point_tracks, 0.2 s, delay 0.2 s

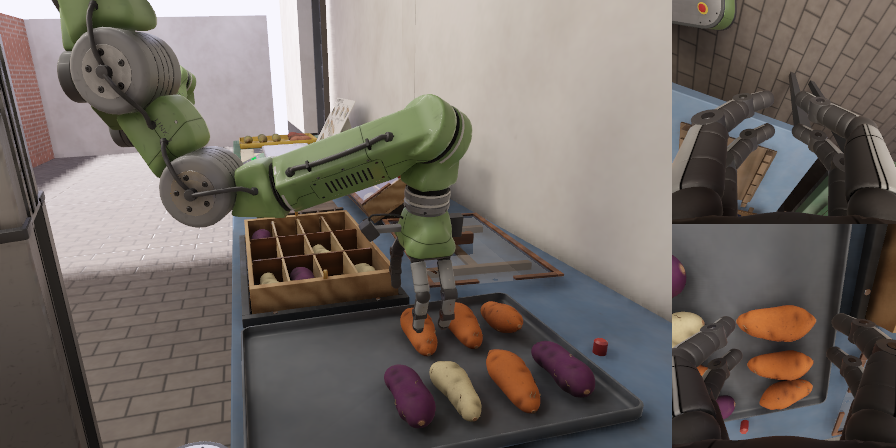R 123 111 693, 1 89 45, -17 -44 88, 90, tips 18 -53 146, 18 53 146, -18 53 147, -18 -53 147. L -433 -164 1395, 4 95 31, -55 -23 80, 19, tips 19 17 146, 18 -17 146, -18 -17 146, -18 16 147. Base. Camera 398, -4 -95 -31
0: (423.5, 226.0, 0.639)
1: (430.5, 321.1, 0.645)
2: (406.2, 277.9, 0.741)
3: (0.018, -0.053, 0.146)
4: (0.018, 0.053, 0.146)
5: (-0.018, 0.053, 0.147)
6: (-0.018, -0.053, 0.147)
10: (184.4, 127.6, 1.359)
11: (188.2, 167.4, 1.411)
12: (192.1, 169.2, 1.380)
13: (0.019, 0.017, 0.146)
14: (0.018, -0.017, 0.146)
15: (-0.018, -0.017, 0.146)
16: (-0.018, 0.016, 0.147)
base: (0.000, 0.000, 0.000)

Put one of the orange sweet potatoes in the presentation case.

0: (422.4, 249.1, 0.647)
1: (428.5, 341.2, 0.656)
2: (406.0, 298.5, 0.746)
3: (0.018, -0.046, 0.146)
4: (0.018, 0.049, 0.146)
5: (-0.018, 0.050, 0.147)
6: (-0.018, -0.050, 0.147)
10: (184.5, 127.6, 1.359)
11: (188.2, 167.4, 1.411)
12: (192.1, 169.2, 1.380)
16: (-0.018, 0.017, 0.147)
